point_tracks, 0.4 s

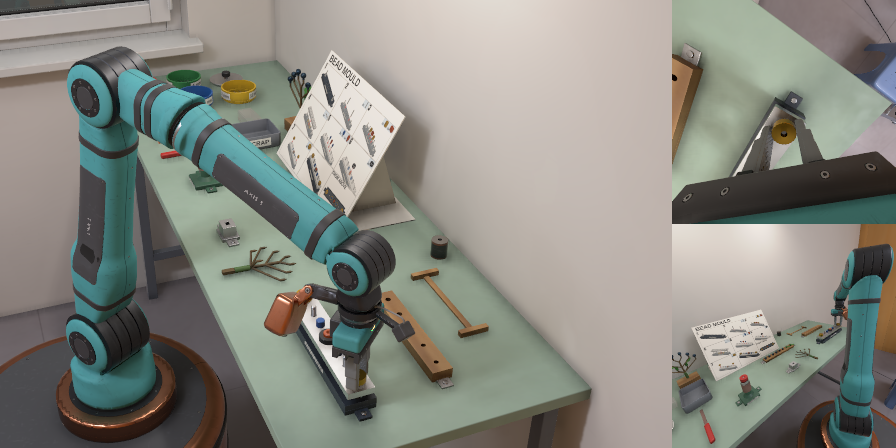R 35 251 1480, -2 85 52, -40 47 -79, 31. Camera 1050, 1 -85 -52
0: (358.3, 316.5, 1.417)
1: (361.9, 364.9, 1.500)
2: (350.3, 383.6, 1.460)

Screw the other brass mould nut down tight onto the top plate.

0: (358.6, 316.2, 1.417)
1: (361.7, 361.3, 1.507)
2: (350.8, 386.7, 1.452)
